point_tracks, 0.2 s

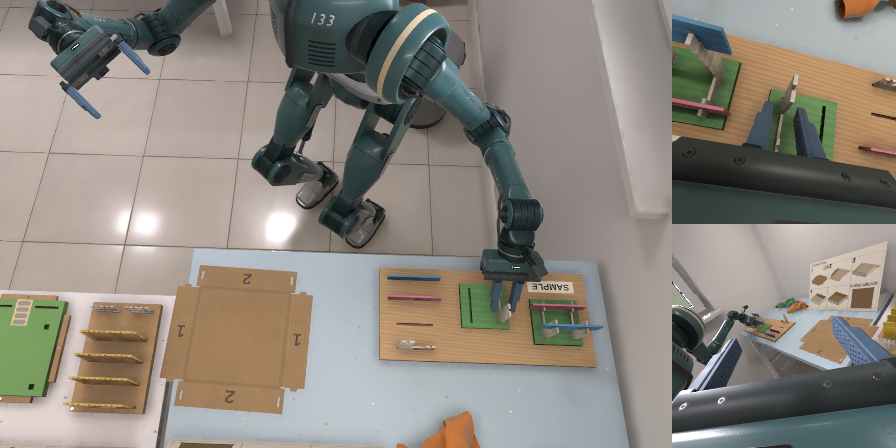R -398 -246 929, 71 67 -21, -70 70 -12, 110. L 349 169 1062, -3 90 44, -100 -4 1, 26. Base. Camera 1874, 0 -39 -92
0: (77.4, 48.7, 0.954)
1: (143.7, 64.6, 0.937)
2: (90.2, 112.4, 0.921)
10: (512.5, 254.0, 1.009)
11: (491.0, 303.7, 1.062)
12: (513.1, 304.5, 1.061)
base: (0.000, 0.000, 0.000)

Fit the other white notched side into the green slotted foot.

0: (77.4, 48.6, 0.954)
1: (143.7, 64.5, 0.937)
2: (90.2, 112.3, 0.922)
10: (516.8, 238.1, 0.985)
11: (494.6, 289.7, 1.038)
12: (517.2, 290.5, 1.037)
